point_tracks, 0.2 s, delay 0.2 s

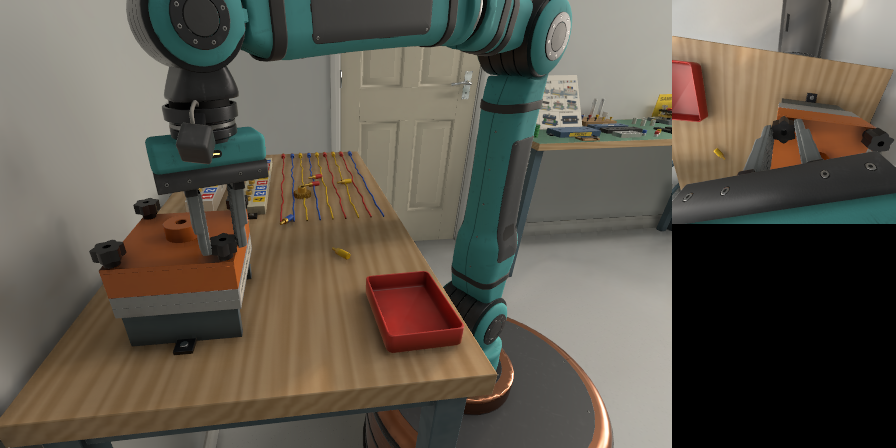R -132 17 423, 0 89 45, -89 21 -41, 29. Camera 349, -1 -89 -45
0: (204.4, 134.7, 0.369)
1: (242.5, 233.2, 0.433)
2: (199.6, 242.9, 0.412)

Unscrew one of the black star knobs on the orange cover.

0: (204.8, 134.2, 0.368)
1: (224.3, 233.6, 0.431)
2: (219.7, 241.9, 0.413)
